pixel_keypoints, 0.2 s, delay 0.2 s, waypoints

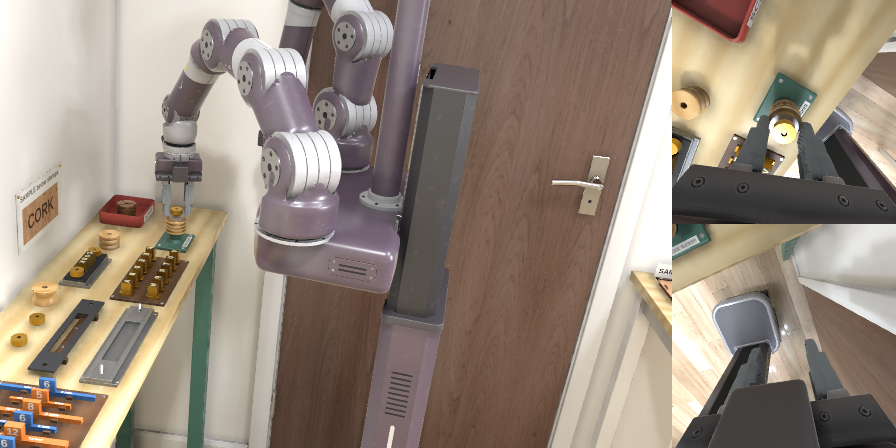R -138 -99 1699, -12 92 38, 23 -35 91, 50. L -348 -33 1624, -12 91 39, 95 0 30, 35. Base. Camera 1529, 12 -92 -38

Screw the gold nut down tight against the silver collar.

R444358500 L343398501346476498336476504 B500500501
